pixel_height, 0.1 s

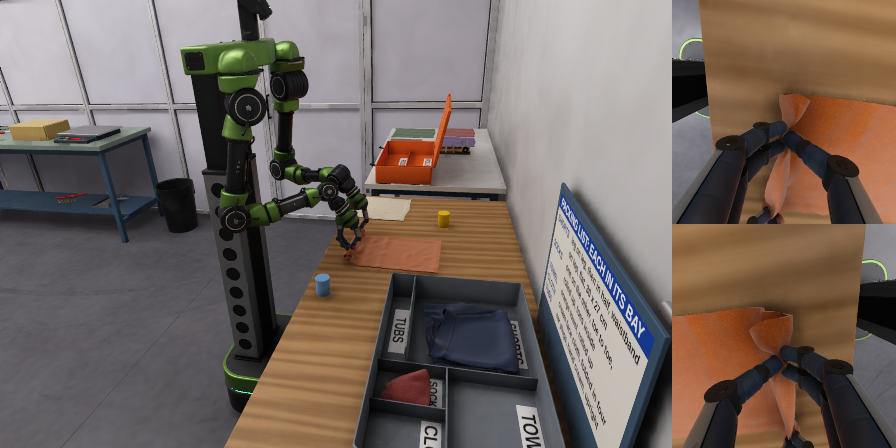R 13 791 1488, 2 100 7, -96 0 27, 0, tips 0 -10 145, 12 4 146, -12 3 147. L 52 790 1636, -1 100 -7, 98 0 -18, 0, tips 0 8 146, 12 -6 147, -12 -5 148. Base. Camera 849, -2 42 91, 100 5 0

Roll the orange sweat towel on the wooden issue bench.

R350248041501500502500t500526485i500482490m500479489 L358231041501500503500t500472483i500521488m500524487 B500500500
